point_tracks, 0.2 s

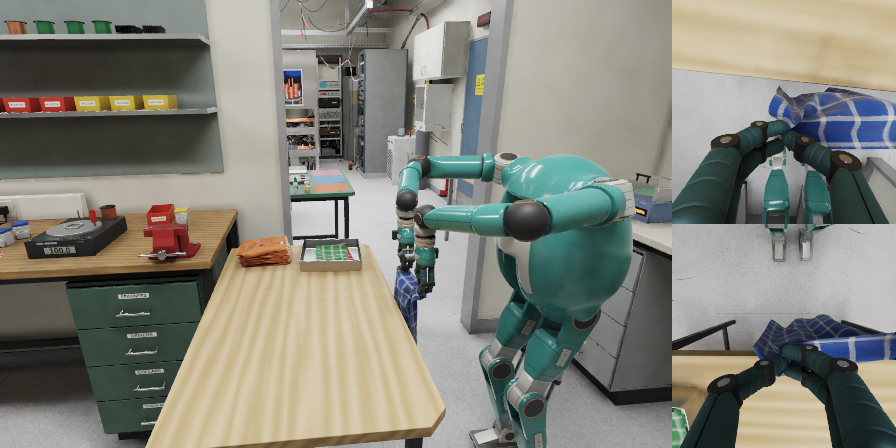R 238 145 1335, 2 95 32, 15 31 -94, 0, tips 0 -5 142, 12 6 144, -12 6 144. L 267 200 1181, 2 95 33, -14 -32 94, 0, tips 0 6 142, 12 -6 144, -12 -7 144. Base. Camera 668, -2 -95 -32
0: (404.5, 232.3, 1.297)
1: (402.3, 263.4, 1.345)
2: (404.1, 265.8, 1.326)
3: (0.000, -0.005, 0.142)
4: (0.012, 0.006, 0.144)
5: (-0.012, 0.006, 0.144)
10: (423.4, 252.1, 1.141)
11: (420.2, 286.3, 1.190)
12: (422.5, 289.4, 1.171)
13: (0.000, 0.006, 0.142)
14: (0.012, -0.006, 0.144)
15: (-0.012, -0.007, 0.144)
base: (0.000, 0.000, 0.000)

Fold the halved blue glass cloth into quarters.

0: (400.5, 234.0, 1.297)
1: (398.4, 265.1, 1.345)
2: (400.1, 267.5, 1.326)
3: (0.000, 0.017, 0.128)
4: (0.012, -0.012, 0.134)
5: (-0.012, -0.013, 0.134)
10: (419.1, 254.3, 1.142)
11: (415.9, 288.4, 1.190)
12: (418.1, 291.5, 1.171)
13: (0.000, -0.016, 0.127)
14: (0.012, 0.012, 0.134)
15: (-0.012, 0.012, 0.134)
